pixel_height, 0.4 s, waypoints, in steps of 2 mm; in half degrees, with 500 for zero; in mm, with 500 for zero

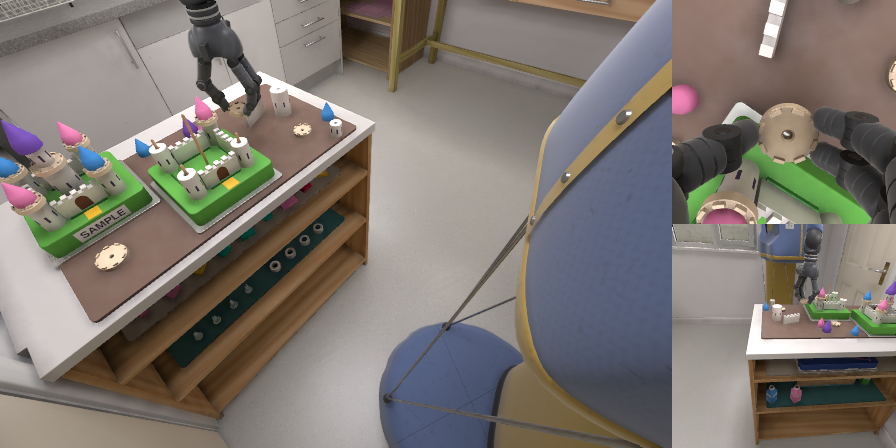R -272 388 686, -1 100 0, 98 1 -17, 39, tips 0 -30 176, 15 31 178, -15 32 178. Camera 1305, -5 79 61, 100 6 0

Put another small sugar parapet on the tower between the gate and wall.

R227094486499519499485t500509498i500493498m500492498
